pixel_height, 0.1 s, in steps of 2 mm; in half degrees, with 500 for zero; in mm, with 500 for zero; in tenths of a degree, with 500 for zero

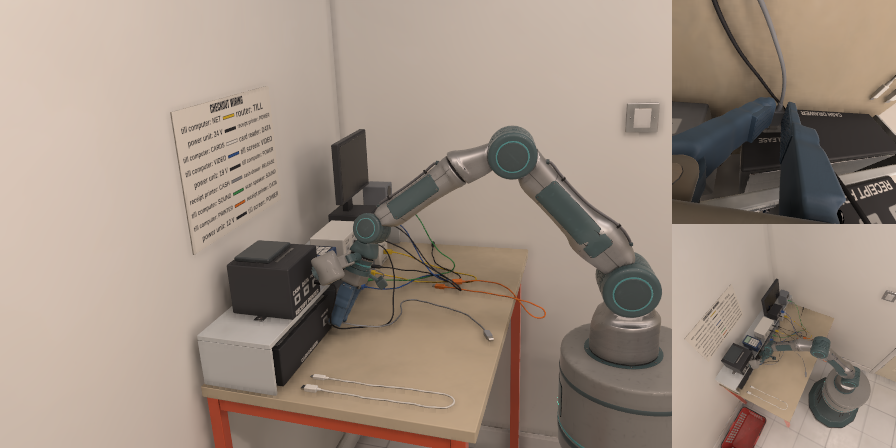R -56 724 1438, -42 89 -15, -33 -30 -89, 12. Base. Camera 1594, -2 31 95, 100 8 0

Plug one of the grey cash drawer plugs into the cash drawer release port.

R335319434500500500494 B500500500
